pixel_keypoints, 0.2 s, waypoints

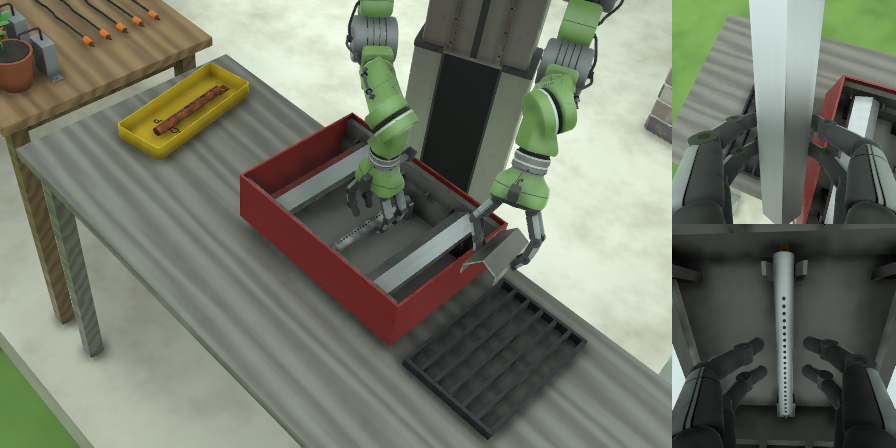R 75 -18 1632, -10 67 74, 70 58 -43, 42, tips 19 -29 146, 18 29 146, -18 29 146, -18 -28 146. L 278 49 1389, -26 92 30, -88 -35 32, 49, tips 18 32 146, 18 -33 146, -18 -33 146, -18 32 146. Base. Camera 1263, 8 -68 -73

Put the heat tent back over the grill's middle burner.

R545395478524448480549477478t500500500i500501500m500501500r500499500 L682441501644529500674547503t500466487i500548476m500548476r500452476 B500500500
